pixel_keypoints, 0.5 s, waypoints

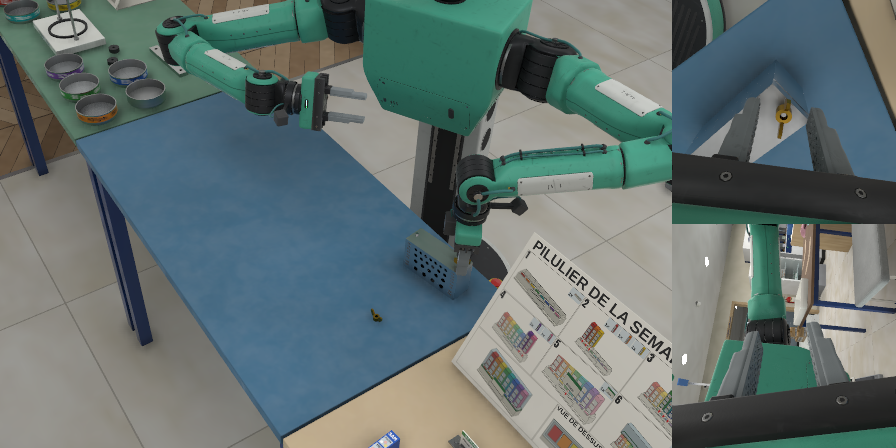R 48 -239 1584, 98 16 -15, -8 89 44, 38. L 252 73 1542, -1 74 67, -15 67 -73, 41. Camera 1187, 1 -74 -68

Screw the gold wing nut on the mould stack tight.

R466313500524305500521346500 L632486500639561507611544493
